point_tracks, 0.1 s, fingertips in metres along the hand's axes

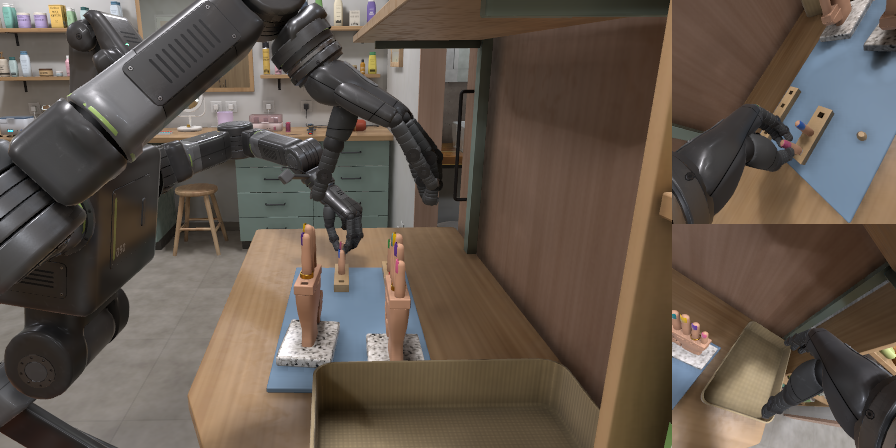R 39 -36 556, 1 96 29, 100 0 -5, 96, tips 15 -12 123, 21 106 124, 4 106 125, -13 107 122, -28 104 102. L 13 50 1171, 1 96 30, -86 -14 50, 7, tips 16 -37 124, 23 -60 125, 6 -58 125, -9 -40 63, -21 -39 57. Camera 475, -1 -95 -30
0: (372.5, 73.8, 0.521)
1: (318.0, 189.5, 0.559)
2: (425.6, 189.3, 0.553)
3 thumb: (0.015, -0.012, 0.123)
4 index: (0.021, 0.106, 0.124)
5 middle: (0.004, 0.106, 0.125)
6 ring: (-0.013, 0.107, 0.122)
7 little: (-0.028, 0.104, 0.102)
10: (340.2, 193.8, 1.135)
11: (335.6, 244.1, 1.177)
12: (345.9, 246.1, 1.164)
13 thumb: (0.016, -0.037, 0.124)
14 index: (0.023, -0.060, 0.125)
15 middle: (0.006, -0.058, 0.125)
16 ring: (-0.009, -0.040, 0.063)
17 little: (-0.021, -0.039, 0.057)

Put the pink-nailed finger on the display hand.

0: (372.4, 73.8, 0.521)
1: (317.9, 189.6, 0.558)
2: (425.6, 189.3, 0.553)
10: (339.4, 185.3, 1.129)
11: (336.2, 236.4, 1.169)
12: (343.8, 237.8, 1.159)
13 thumb: (0.016, -0.042, 0.122)
14 index: (0.023, -0.057, 0.125)
15 middle: (0.006, -0.054, 0.124)
16 ring: (-0.010, -0.040, 0.061)
17 little: (-0.021, -0.039, 0.055)
